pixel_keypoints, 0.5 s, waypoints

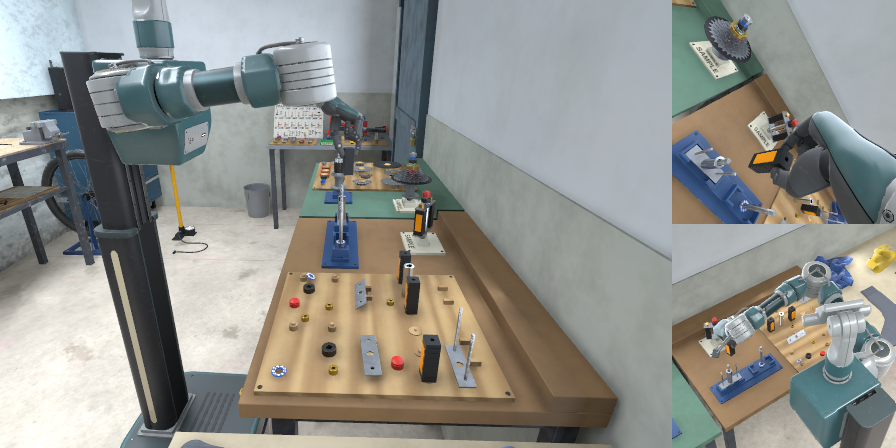R 32 -189 999, 4 99 13, 98 -7 18, 8, tips 15 31 124, 16 64 125, 7 44 63, -10 42 56, -22 42 51. Base. Camera 440, 1 -92 -38

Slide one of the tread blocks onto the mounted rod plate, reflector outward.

R505332564502399565508398560t503518494i502483494m500501500r500501500l500500500 B500500500
